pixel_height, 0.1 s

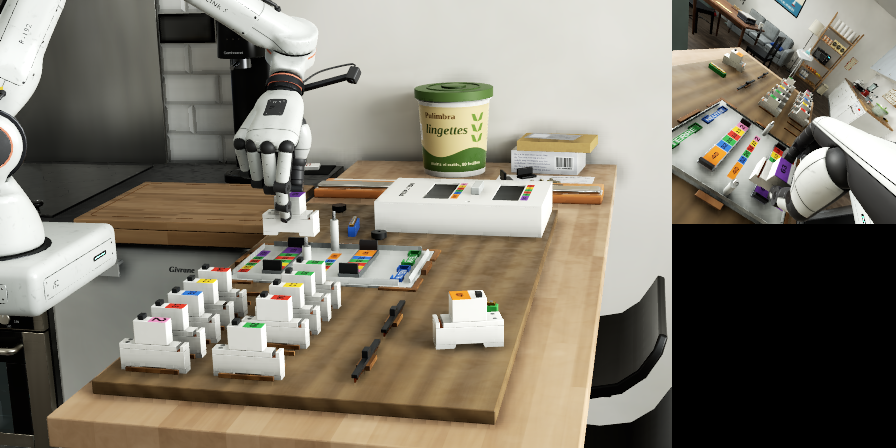R -94 438 1811, 2 100 -1, -26 0 -96, 16, tips 21 40 176, 21 91 178, 9 64 89, -14 60 79, -31 59 72. Base. Camera 544, -1 25 97, 100 4 0

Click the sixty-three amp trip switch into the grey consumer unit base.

R289213094500501499485t502522494i503479493m500500500r500500500l501499500
